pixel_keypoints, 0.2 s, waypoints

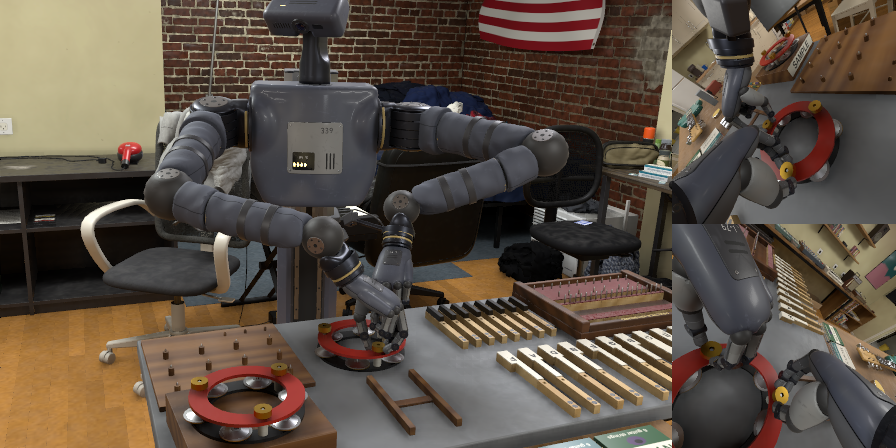R 76 214 1239, -4 96 26, 99 7 -12, 16, tips 14 31 124, 24 61 125, 6 63 125, -9 41 57, -21 40 52. L 90 182 1355, -2 96 27, 22 -26 94, 17, tips 15 -30 124, 23 -63 125, 7 -63 125, -10 -41 58, -21 -41 53. Base. Camera 584, 3 -96 -27

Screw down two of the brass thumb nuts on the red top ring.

R544582500536674502547678498t504513497i499494498m499494498r499500500l500500500 L547550500547633494542639506t501487497i499505499m500505498r500499499l500500499 B500500500
